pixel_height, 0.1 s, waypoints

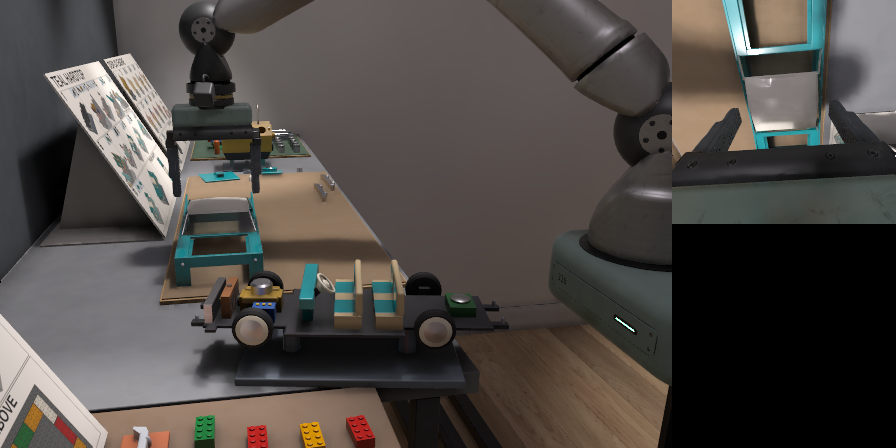R -179 220 894, 0 100 0, -98 0 -18, 104. Base. Camera 323, 0 30 95, 100 0 0

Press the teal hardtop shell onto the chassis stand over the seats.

R215185103500500500501
